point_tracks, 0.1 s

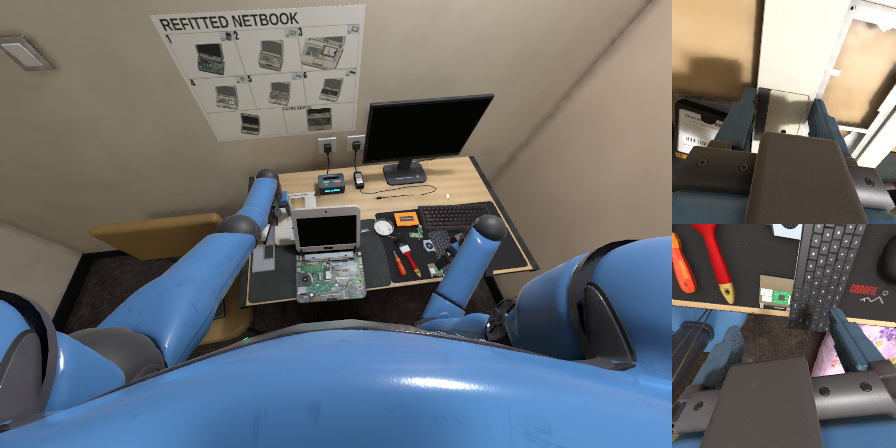R 401 124 791, 0 49 87, 91 -36 21, 94. L -238 -45 993, 1 50 86, 99 -12 6, 58. Base. Head -5 60. Camera 1614, 0 -50 -87
0: (467.8, 244.4, 0.687)
1: (436.8, 265.1, 0.779)
2: (463.2, 252.3, 0.803)
10: (273.7, 196.0, 0.889)
11: (289.4, 211.6, 0.995)
12: (271.4, 213.6, 0.991)
base: (0.000, 0.000, 0.000)
head: (-0.081, 1.051)

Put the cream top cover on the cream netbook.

10: (273.0, 195.2, 0.886)
11: (286.7, 211.1, 0.992)
12: (272.9, 212.7, 0.988)
